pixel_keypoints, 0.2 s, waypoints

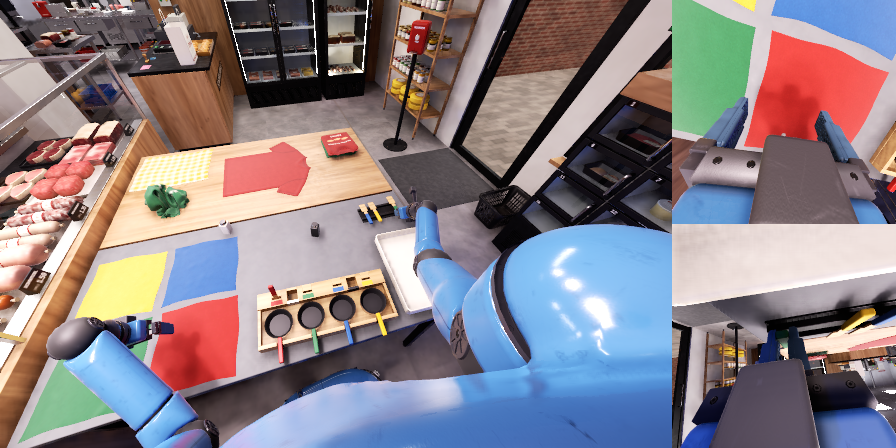R 299 -57 1064, -19 -2 98, -96 22 -18, 15. L -536 323 645, -10 43 90, 93 -28 24, 94. Base. Camera 820, 0 -64 -77

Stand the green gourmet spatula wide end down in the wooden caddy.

R576475465564477468560478470 L282666499 B500500500
